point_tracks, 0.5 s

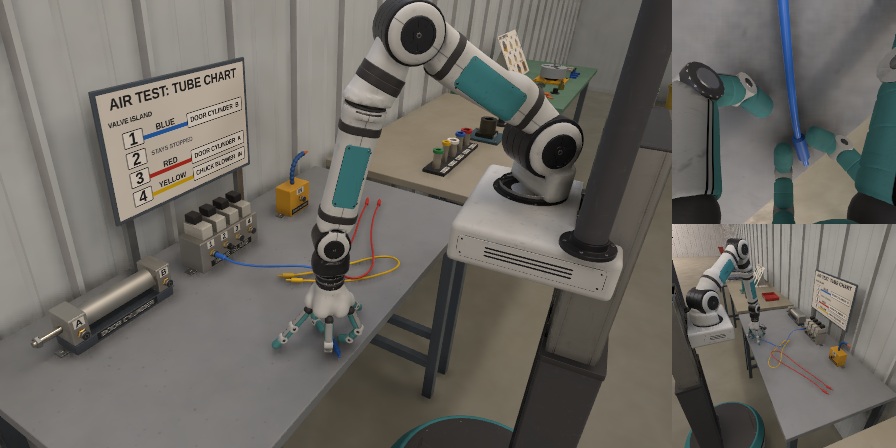R -16 251 1119, -2 87 48, 59 40 -70, 39, tips 0 -28 132, 112 -37 130, 16 22 132, -17 22 132, -111 -36 131. Base. Camera 771, 3 -87 -49
0: (328.6, 293.1, 1.061)
1: (319.9, 329.7, 1.139)
2: (335.6, 344.9, 1.098)
3: (0.000, -0.028, 0.132)
4: (0.112, -0.037, 0.130)
5: (0.016, 0.022, 0.132)
6: (-0.017, 0.022, 0.132)
7: (-0.111, -0.036, 0.131)
base: (0.000, 0.000, 0.000)

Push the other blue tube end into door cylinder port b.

0: (328.6, 295.8, 1.065)
1: (319.8, 332.2, 1.143)
2: (335.3, 347.3, 1.102)
4: (0.113, -0.037, 0.130)
6: (-0.017, 0.022, 0.133)
7: (-0.113, -0.036, 0.129)
